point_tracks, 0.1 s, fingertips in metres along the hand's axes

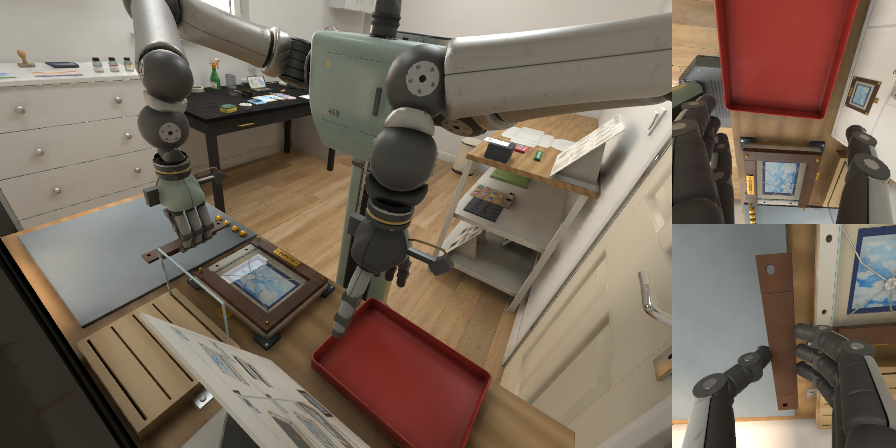R -314 27 641, -11 82 56, 79 41 -45, 22, tips 0 -21 145, 23 18 147, 0 18 147, -23 18 146. L 51 115 480, -11 82 56, -60 39 -70, 126, tips 0 76 145, 23 -74 146, 0 -74 147, -23 -70 150. Base. Camera 498, 11 -82 -56
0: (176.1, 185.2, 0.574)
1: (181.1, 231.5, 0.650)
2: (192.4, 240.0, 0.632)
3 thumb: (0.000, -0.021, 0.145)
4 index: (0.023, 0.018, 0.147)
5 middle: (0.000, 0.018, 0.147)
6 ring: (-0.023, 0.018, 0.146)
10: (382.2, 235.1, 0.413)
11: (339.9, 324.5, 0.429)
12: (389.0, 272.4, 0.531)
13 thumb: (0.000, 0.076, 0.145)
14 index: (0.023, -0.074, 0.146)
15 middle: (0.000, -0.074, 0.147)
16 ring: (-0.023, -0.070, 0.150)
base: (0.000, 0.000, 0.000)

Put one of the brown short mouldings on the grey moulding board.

0: (147.6, 185.0, 0.563)
1: (157.7, 233.2, 0.637)
2: (164.6, 238.8, 0.625)
3 thumb: (0.000, -0.004, 0.138)
4 index: (0.023, 0.008, 0.144)
5 middle: (0.000, 0.008, 0.144)
6 ring: (-0.023, 0.010, 0.144)
10: (382.3, 235.0, 0.413)
11: (340.1, 324.4, 0.429)
12: (389.2, 272.3, 0.531)
15 middle: (0.000, -0.073, 0.147)
16 ring: (-0.023, -0.076, 0.146)
